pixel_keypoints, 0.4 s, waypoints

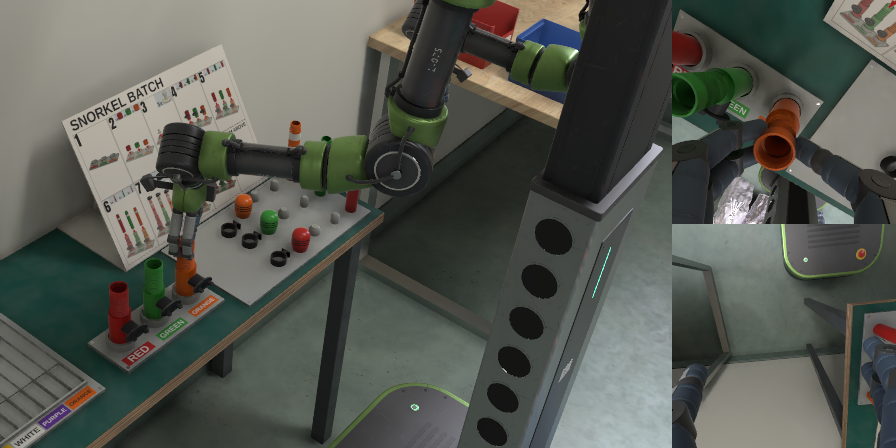R 189 -241 2022, -11 78 61, -59 44 -67, 126, tips 0 -75 146, 12 74 147, -12 74 147. L -261 35 1697, -14 83 54, 16 -52 84, 19, tips 0 14 141, 12 -22 146, -12 -21 146. Base. Camera 1984, 10 -78 -62

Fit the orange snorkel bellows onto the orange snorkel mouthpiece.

R597251500606309500569347500i500500500m500500500 L355447501354526499349539504t500501500i500499500m500500501 B500500500
